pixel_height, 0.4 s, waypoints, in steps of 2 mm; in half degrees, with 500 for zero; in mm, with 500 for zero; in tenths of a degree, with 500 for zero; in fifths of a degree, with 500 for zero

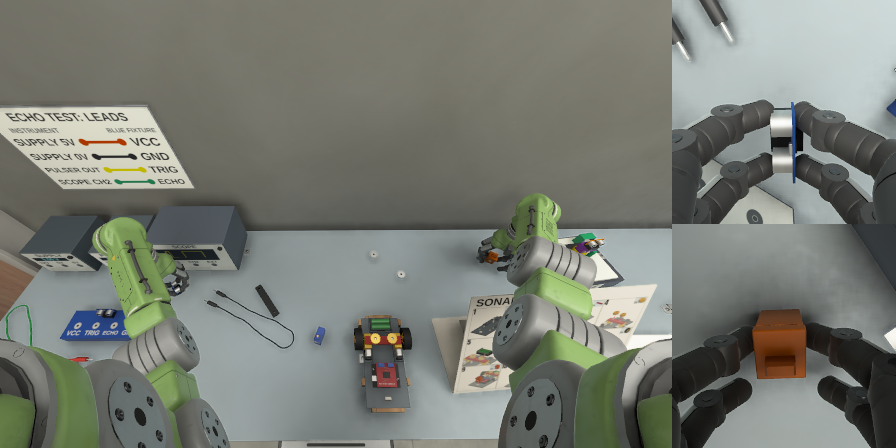R 528 773 452, 0 100 0, 86 0 -51, 23, tips 18 -21 147, 18 18 149, -18 29 147, -18 -29 147. L -480 731 338, 0 100 0, -79 0 -62, 8, tips 18 11 147, 18 -13 147, -18 -12 146, -18 13 146. Base. Head 0 52. Camera 1604, 0 79 62, 100 0 0

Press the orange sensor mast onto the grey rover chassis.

R492259417499500500485t501507498i500496499m500500500r500500500 L174285437500504500492t500486494i500518492m500515494r500484493 B500500500
